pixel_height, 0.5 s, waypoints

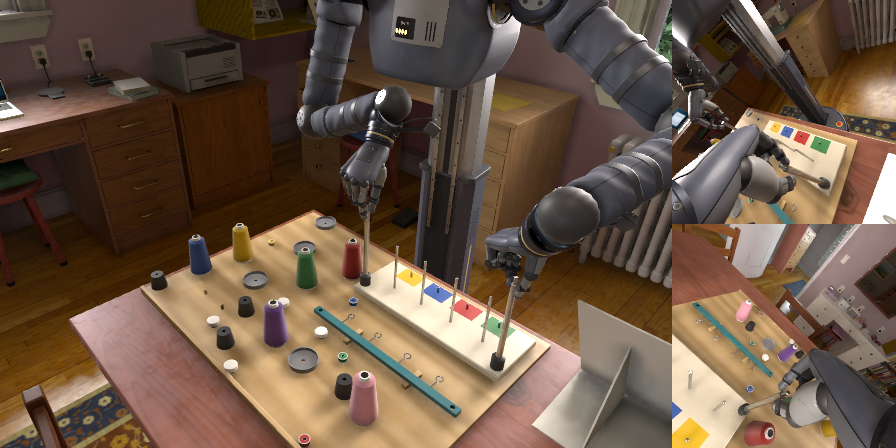R 62 526 915, 0 100 0, -61 0 -79, 6, tips 14 32 125, 16 60 125, 7 46 63, -10 42 56, -22 42 51. L 291 525 666, 0 100 0, 15 0 -99, 6, tips 15 -32 125, 16 -61 125, 6 -45 63, -10 -42 56, -22 -42 51. Base. Camera 746, 0 52 85, 100 1 0

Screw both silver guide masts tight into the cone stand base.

R367210220500464500502t501498500i500502500m499498509r500499507l501498506 L514284220500465499503t500502500i499498500m500500505r500501504l500502503 B500500500
